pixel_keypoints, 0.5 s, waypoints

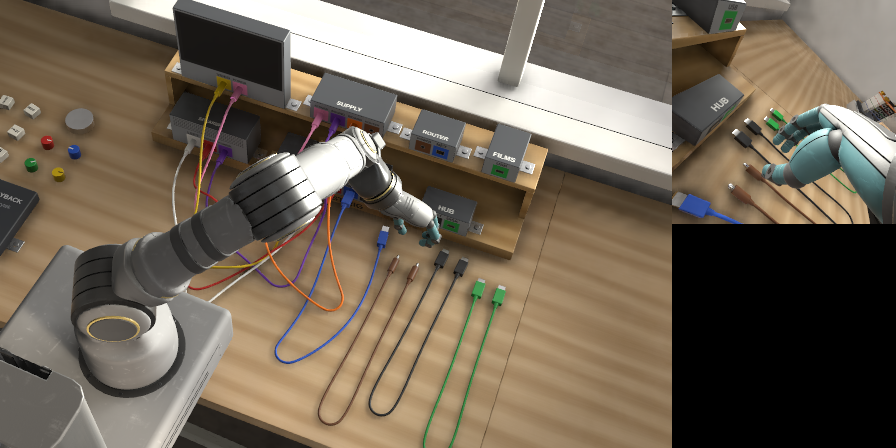R 127 16 1537, 2 50 87, 91 35 -22, 25, tips 13 20 105, 20 58 105, 5 58 105. Base. Camera 2160, 4 -56 -83

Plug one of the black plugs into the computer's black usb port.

R610492523590537522618553521t500500500i500500500m500500500 B500500500
